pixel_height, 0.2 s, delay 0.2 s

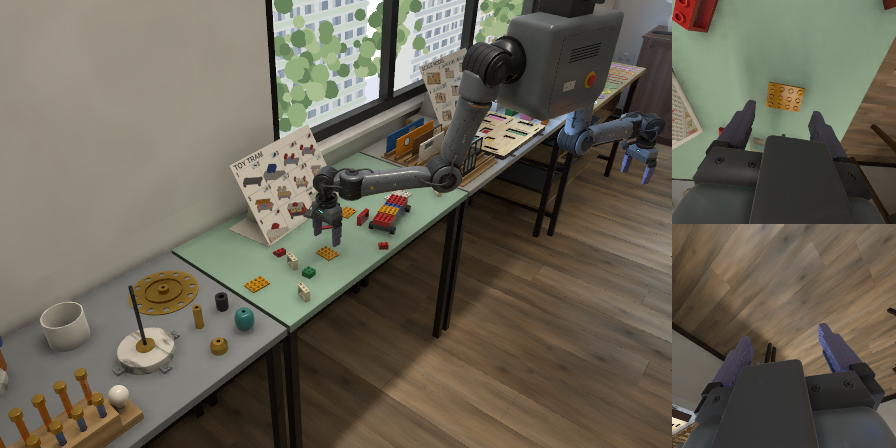R 1166 1003 1899, 0 100 0, 33 0 -94, 94. L -27 1010 1479, 0 100 0, 70 0 -72, 78. Base. Camera 1080, 0 54 84, 100 0 0

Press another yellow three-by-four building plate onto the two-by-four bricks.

R634174077 L326238061500500500500 B500500500
